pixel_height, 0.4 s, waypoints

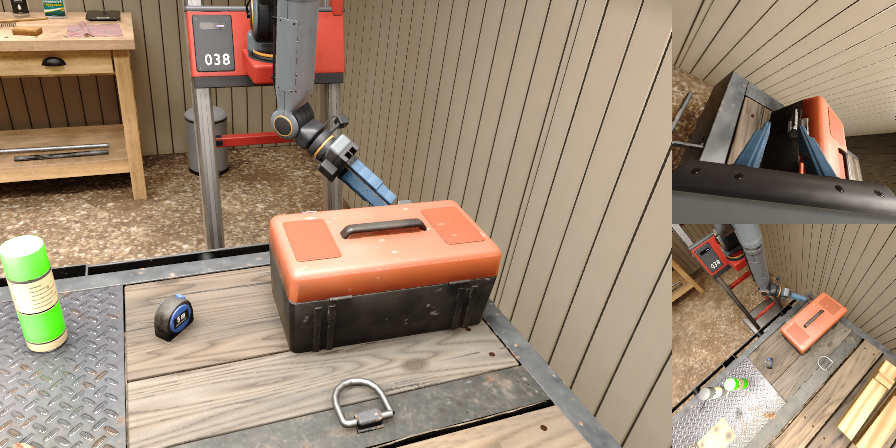R 146 576 1053, 78 52 -35, 19 -72 -66, 50. Camera 713, 3 52 85, 100 -7 0

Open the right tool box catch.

R344199159494511510500
